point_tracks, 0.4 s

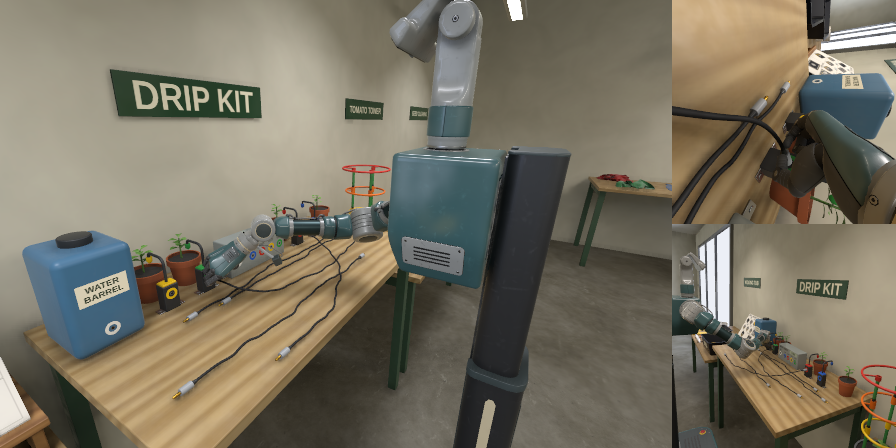R -367 172 961, -59 58 56, -45 35 -83, 4, tips 18 33 106, 18 58 107, 7 44 73, -10 41 65, -21 39 59. Base. Camera 513, 2 -95 -31
0: (229.6, 259.2, 0.893)
1: (216.6, 277.8, 0.970)
2: (210.7, 281.7, 0.951)
3: (0.018, 0.033, 0.106)
4: (0.018, 0.058, 0.107)
5: (0.007, 0.044, 0.073)
6: (-0.010, 0.041, 0.065)
7: (-0.021, 0.039, 0.059)
base: (0.000, 0.000, 0.000)

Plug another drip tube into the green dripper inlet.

0: (230.2, 257.0, 0.906)
1: (214.5, 277.3, 0.974)
2: (209.4, 279.9, 0.957)
3: (0.019, 0.047, 0.099)
4: (0.020, 0.046, 0.100)
5: (0.007, 0.044, 0.069)
6: (-0.010, 0.041, 0.061)
7: (-0.021, 0.039, 0.055)
